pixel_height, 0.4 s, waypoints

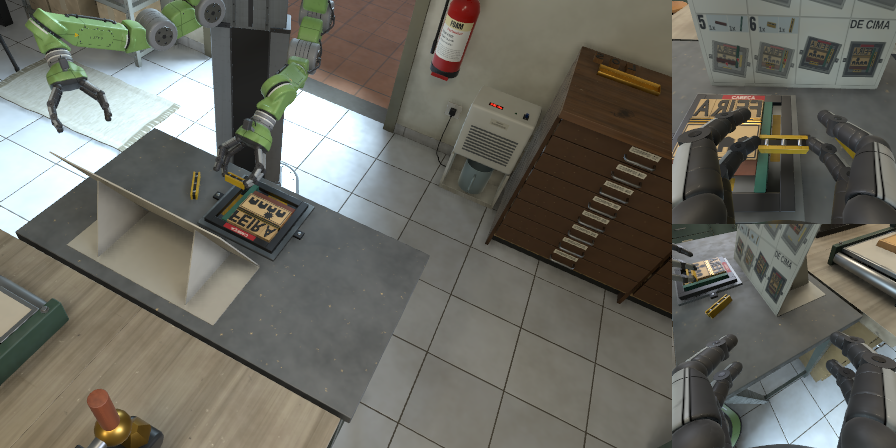R -541 870 1063, 44 60 -67, -83 0 -55, 104, tips 18 -60 147, 18 60 147, -18 59 147, -18 -60 147. L -140 917 962, -37 58 -72, -89 0 46, 74, tips 18 45 147, 18 -45 147, -18 -35 147, -18 35 147. Base. Camera 1007, 10 74 67, 99 -14 0

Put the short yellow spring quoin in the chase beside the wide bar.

R083119137500500500501t500499500i500500500m500500500r500500500 L268179090500500500501t500500500i500500500m500521496r500479496 B500500500
